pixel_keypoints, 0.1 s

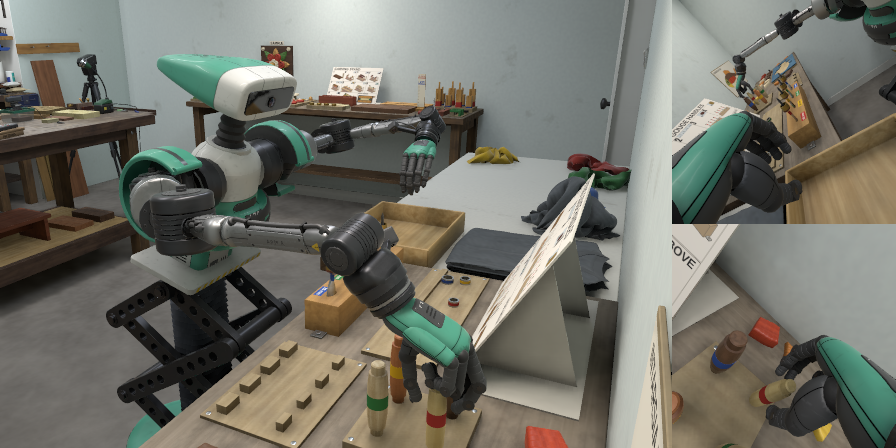R 125 212 710, 1 95 32, 95 9 -28, 37, tips 14 21 125, 23 73 126, 7 72 126, -10 41 66, -22 39 60. L 184 -89 1446, -13 99 0, 35 5 93, 34, tips 15 -22 125, 21 -71 125, 4 -71 126, -12 -72 122, -27 -74 109. Base. Camera 524, 0 -95 -32

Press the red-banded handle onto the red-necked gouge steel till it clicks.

R604623500581749498618758502t501507500i500493500m500494500r500500499l500500500 L577376500574447498569444503t500500500i500500500m500500500l500500500
